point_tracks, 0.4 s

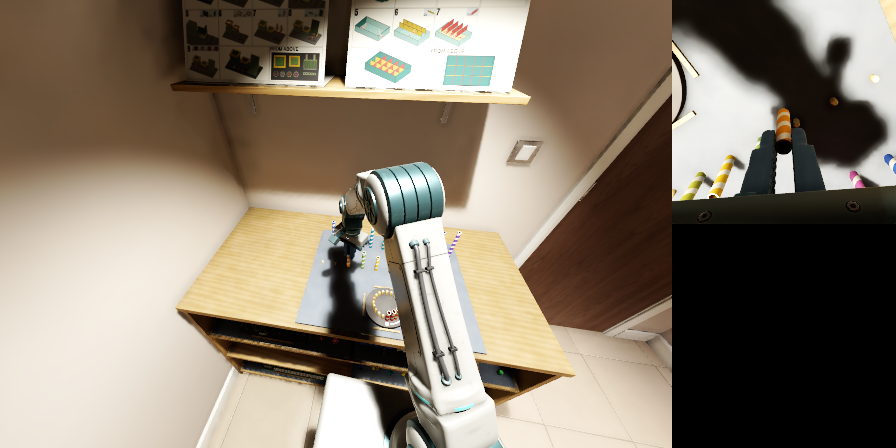R 50 112 829, 0 75 67, -81 -39 44, 12. Base. Camera 1549, 0 -75 -66
0: (350.1, 229.8, 0.749)
1: (352.2, 255.3, 0.822)
2: (345.0, 251.4, 0.836)
base: (0.000, 0.000, 0.000)

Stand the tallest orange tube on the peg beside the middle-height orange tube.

0: (376.8, 242.6, 0.693)
1: (376.3, 268.7, 0.766)
2: (368.8, 264.6, 0.779)
base: (0.000, 0.000, -0.001)
